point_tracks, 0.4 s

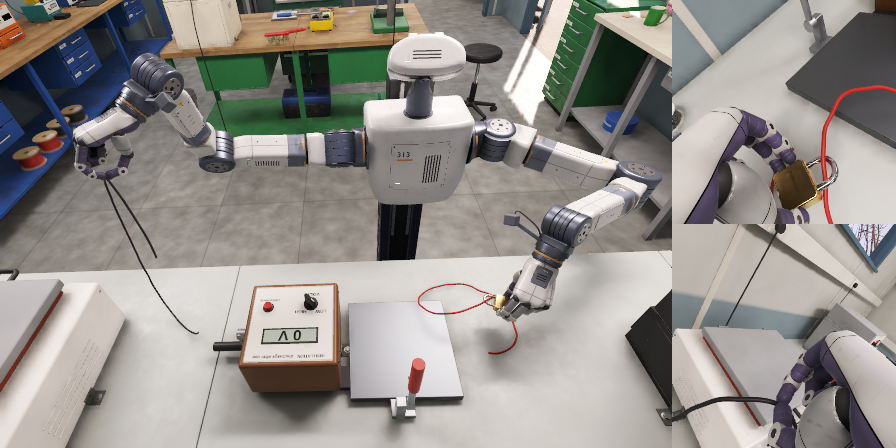R -445 -83 702, -19 90 39, -74 13 -66, 0, tips 17 35 107, 20 48 108, 7 45 63, -10 43 56, -22 42 51. L 388 188 845, -16 63 76, 41 -66 63, 37, tips 13 -14 125, 23 -68 124, 7 -63 126, -10 -43 56, -22 -42 51. Base. Camera 1717, -6 -71 -70
0: (97.8, 115.9, 0.655)
1: (107.8, 179.4, 0.709)
2: (95.7, 179.9, 0.695)
3: (0.017, 0.035, 0.107)
4: (0.020, 0.048, 0.108)
5: (0.007, 0.045, 0.063)
6: (-0.010, 0.043, 0.056)
7: (-0.022, 0.042, 0.051)
10: (534.0, 278.0, 0.754)
11: (505.5, 295.3, 0.863)
12: (502.5, 315.0, 0.827)
13: (0.013, -0.014, 0.125)
14: (0.023, -0.068, 0.124)
15: (0.007, -0.063, 0.126)
16: (-0.010, -0.043, 0.056)
17: (-0.022, -0.042, 0.051)
base: (0.000, 0.000, 0.000)

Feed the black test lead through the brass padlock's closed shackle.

0: (96.4, 64.1, 0.607)
1: (96.8, 137.6, 0.641)
2: (84.1, 136.1, 0.624)
3: (0.021, 0.059, 0.091)
4: (0.025, 0.029, 0.089)
10: (534.2, 277.9, 0.753)
11: (505.2, 297.8, 0.857)
12: (503.1, 312.3, 0.831)
13: (0.015, -0.033, 0.122)
14: (0.023, -0.069, 0.124)
15: (0.006, -0.047, 0.119)
16: (-0.011, -0.042, 0.056)
17: (-0.021, -0.041, 0.052)
